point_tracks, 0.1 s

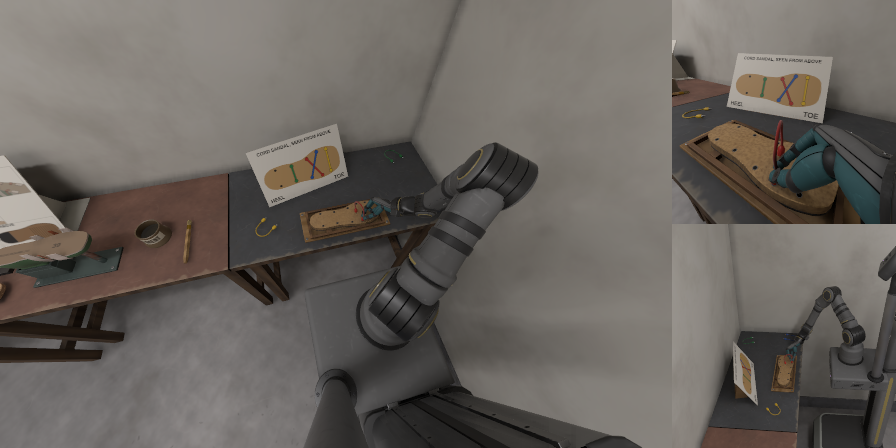R 104 -29 810, -62 60 51, -39 -79 46, 0, tips 13 33 105, 14 46 106, 5 37 55. Base. Camera 741, 0 -51 -86
0: (388.3, 192.9, 0.749)
1: (365.0, 217.2, 0.806)
2: (362.5, 212.9, 0.815)
3: (0.013, 0.033, 0.105)
4: (0.014, 0.046, 0.106)
5: (0.005, 0.037, 0.055)
base: (0.000, 0.000, 0.000)

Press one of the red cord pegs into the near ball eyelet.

0: (387.7, 194.4, 0.756)
1: (364.7, 218.5, 0.812)
2: (362.2, 214.2, 0.821)
3: (0.013, 0.041, 0.102)
4: (0.015, 0.037, 0.103)
5: (0.005, 0.037, 0.057)
